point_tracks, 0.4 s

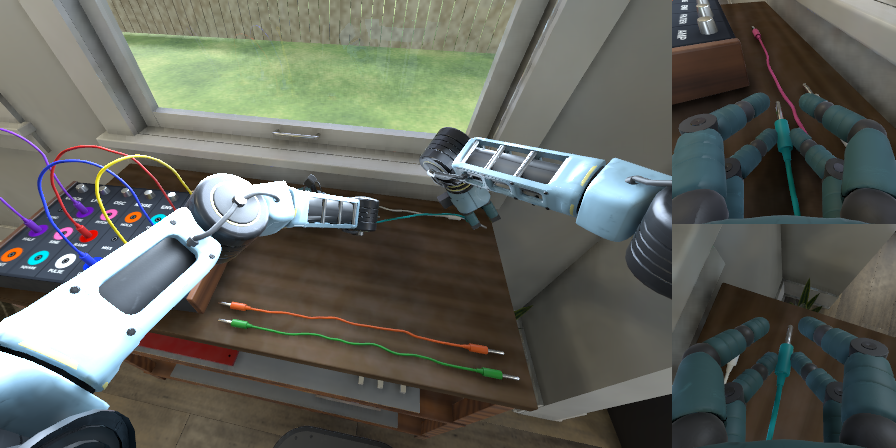R 323 -20 620, 61 46 65, 15 74 -66, 23, tips 19 -19 131, 19 19 131, -19 13 134, -19 -12 134. L -123 -48 709, -81 -12 58, 51 -64 57, 23, tips 19 20 131, 19 -19 131, -19 -13 133, -19 12 134. Base. Camera 536, 0 -67 -75
0: (462.2, 184.8, 0.542)
1: (474.1, 207.3, 0.634)
2: (483.4, 220.9, 0.606)
3: (0.019, -0.019, 0.131)
4: (0.019, 0.019, 0.131)
5: (-0.019, 0.013, 0.134)
6: (-0.019, -0.012, 0.134)
10: (323.9, 208.7, 0.640)
11: (292.3, 199.4, 0.721)
12: (282.2, 209.5, 0.697)
13: (0.019, 0.020, 0.131)
14: (0.019, -0.019, 0.131)
15: (-0.019, -0.013, 0.133)
16: (-0.019, 0.012, 0.134)
base: (0.000, 0.000, 0.000)

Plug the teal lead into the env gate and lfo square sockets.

0: (469.9, 163.5, 0.498)
1: (475.7, 196.3, 0.592)
2: (483.5, 210.8, 0.564)
3: (0.019, -0.020, 0.131)
4: (0.019, 0.020, 0.131)
5: (-0.019, -0.006, 0.126)
6: (-0.019, 0.004, 0.127)
10: (322.5, 187.2, 0.574)
11: (289.9, 187.7, 0.663)
12: (279.8, 199.0, 0.638)
13: (0.019, 0.019, 0.131)
15: (-0.019, 0.005, 0.126)
16: (-0.019, -0.004, 0.127)
